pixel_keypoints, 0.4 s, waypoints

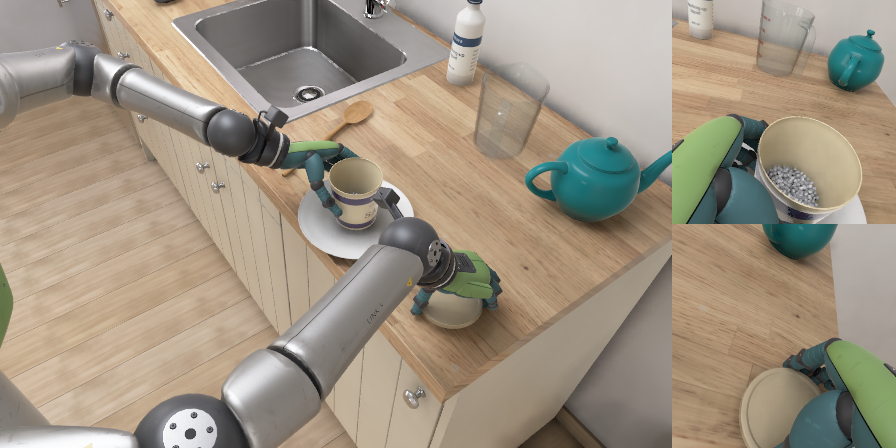R 170 111 843, -4 62 78, 93 -26 26, 90, tips 15 -5 125, 21 102 125, 3 99 125, -12 97 122, -27 98 106. L 27 -48 932, 59 80 13, -64 56 -53, 70, tips 16 -5 124, 21 -90 125, 4 -90 125, -13 -84 122, -28 -85 109. Camera 1630, 0 -67 -74

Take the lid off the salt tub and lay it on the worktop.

R627545510582626511635599506t499512502i498496501m501494500r500498500 L474375505501480512528446504t500482499i500510500m500506499r501503500
